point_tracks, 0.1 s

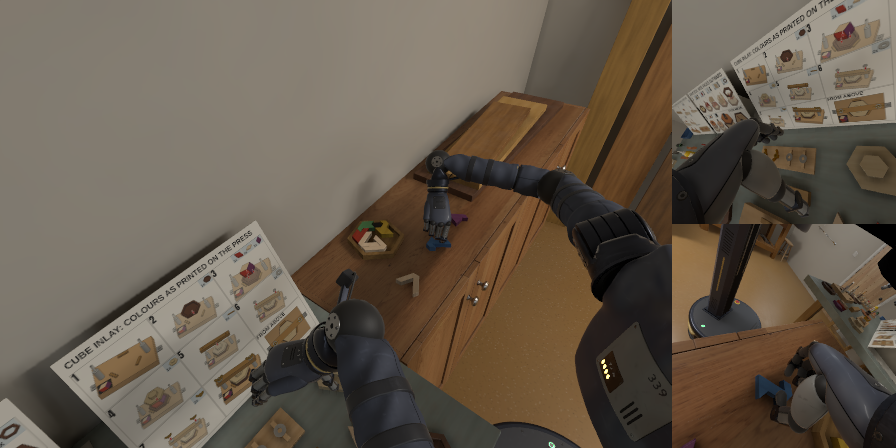R 316 38 1110, 8 75 65, -11 66 -75, 13, tips 17 27 107, 17 66 108, 6 44 74, -10 40 66, -21 39 60. L -63 264 609, 8 74 66, 99 1 -13, 96, tips 15 12 123, 21 -106 124, 4 -106 125, -13 -107 122, -28 -104 102. Camera 1651, -8 -74 -66
0: (443.6, 204.3, 1.031)
1: (438.4, 231.7, 1.122)
2: (439.4, 239.1, 1.097)
3: (0.017, 0.027, 0.107)
4: (0.017, 0.066, 0.108)
5: (0.006, 0.044, 0.074)
6: (-0.010, 0.040, 0.066)
7: (-0.021, 0.039, 0.060)
10: (284.9, 343.9, 0.529)
11: (331.7, 383.8, 0.602)
12: (263.5, 379.4, 0.616)
13: (0.015, 0.012, 0.123)
14: (0.021, -0.106, 0.124)
15: (0.004, -0.106, 0.125)
16: (-0.013, -0.107, 0.122)
17: (-0.028, -0.104, 0.102)

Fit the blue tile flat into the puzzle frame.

0: (443.3, 205.4, 1.034)
1: (438.2, 232.7, 1.125)
2: (439.2, 240.0, 1.100)
5: (0.007, 0.044, 0.074)
6: (-0.010, 0.040, 0.067)
7: (-0.022, 0.039, 0.059)
10: (284.9, 343.8, 0.529)
11: (331.6, 383.7, 0.602)
12: (263.5, 379.3, 0.616)
